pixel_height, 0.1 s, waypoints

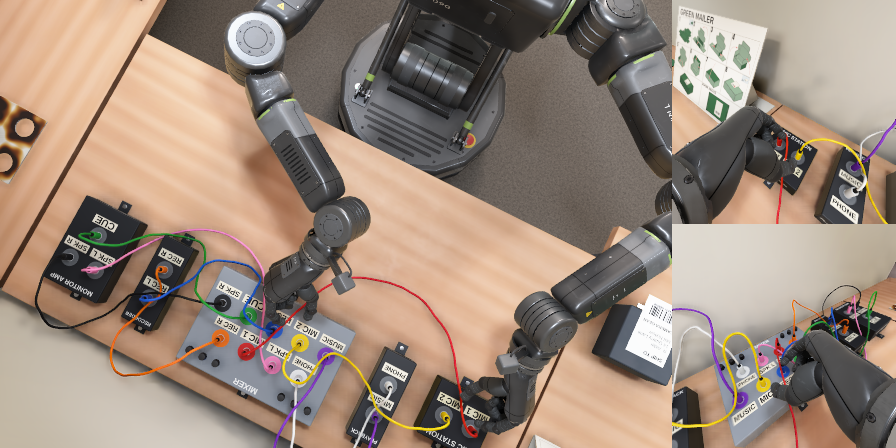R -63 1011 -56, 9 77 -63, -98 -4 -19, 19, tips 15 23 125, 15 70 125, 6 44 75, -10 40 66, -22 39 60. L 249 1009 -211, -59 75 -30, -44 1 90, 19, tips 15 -24 124, 14 -74 125, 6 -43 74, -10 -40 66, -22 -39 59. Base. Camera 1150, 1 99 11, 100 -1 0

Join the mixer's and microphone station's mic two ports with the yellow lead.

R282254201532468522499t500502500i500500500m500500500r500500500l500500499 L504366201500533460498t500500500i500504500m500500500r500500499l500499499 B500500500
